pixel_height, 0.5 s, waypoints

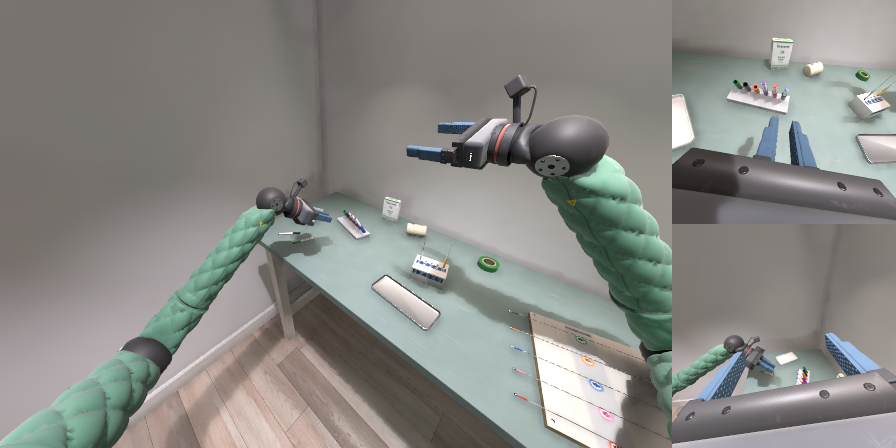R 196 111 492, -65 10 75, 71 -24 66, 110. L -34 416 673, 75 52 41, 49 0 -87, 17. Camera 553, 0 55 83, 100 0 0

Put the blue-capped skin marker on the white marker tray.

R428138442500500500500 L344219102501499499500
